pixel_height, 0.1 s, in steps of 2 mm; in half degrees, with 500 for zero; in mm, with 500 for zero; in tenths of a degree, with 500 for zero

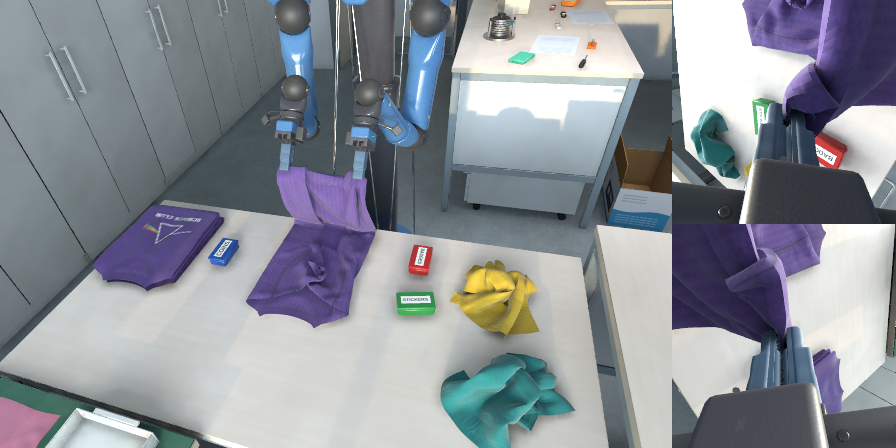R -197 653 1083, -19 79 -58, -25 -61 -75, 6. L 9 654 1015, -19 79 -58, 25 61 75, 4. Base. Camera 1713, -5 63 78, 100 8 0

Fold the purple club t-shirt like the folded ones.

R285166530500500500499 L358174529500500500502 B533500500
